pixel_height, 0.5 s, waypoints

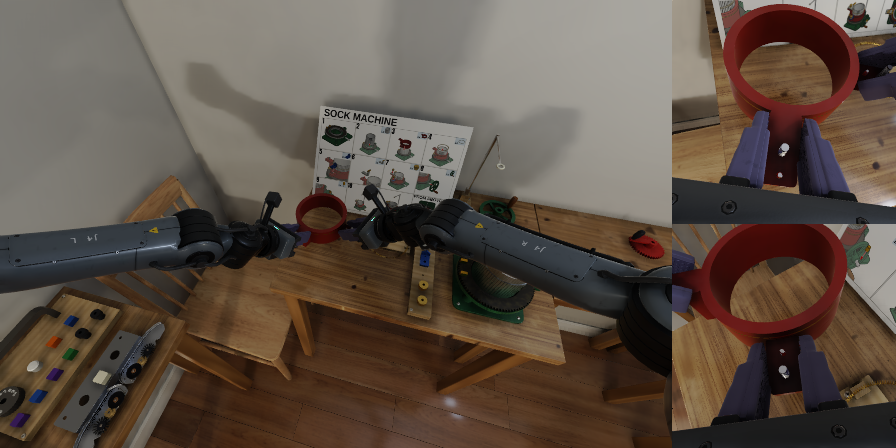R 33 597 431, -60 68 43, 59 1 81, 28. L -90 582 410, 43 67 60, 81 0 -59, 28. Base. Camera 714, 0 80 60, 100 0 0

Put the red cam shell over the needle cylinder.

R332228186501568500472 L284206202501569499472
